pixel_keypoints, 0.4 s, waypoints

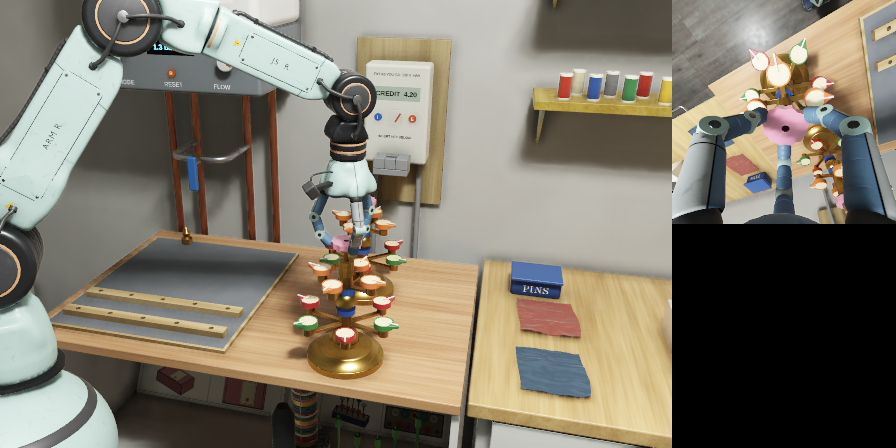R 19 29 1099, 0 93 38, -32 -36 88, 44, tips 0 -28 146, 27 16 146, -26 15 146. Base. Camera 676, 0 -93 -38

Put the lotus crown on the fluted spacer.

R511440507514547513505530500t500514494i480490491m520491491 B500500500
